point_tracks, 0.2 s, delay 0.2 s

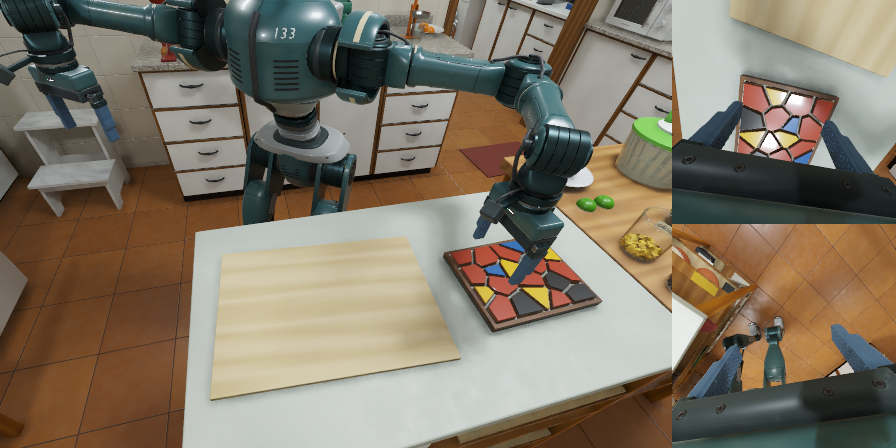R -511 -198 691, -5 72 69, -93 -29 24, 110. L 285 53 588, -5 72 69, -27 -67 69, 97. Base. Camera 1441, 5 -72 -69
0: (58.3, 67.0, 0.608)
1: (113.1, 134.4, 0.676)
2: (66.0, 120.7, 0.707)
10: (526.7, 200.8, 0.505)
11: (477.9, 230.1, 0.628)
12: (518.0, 279.2, 0.547)
base: (0.000, 0.000, 0.000)

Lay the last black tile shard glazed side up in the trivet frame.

0: (58.4, 67.1, 0.608)
1: (113.1, 134.5, 0.676)
2: (66.0, 120.8, 0.707)
10: (463.7, 188.4, 0.522)
11: (426.4, 216.7, 0.650)
12: (461.3, 268.1, 0.561)
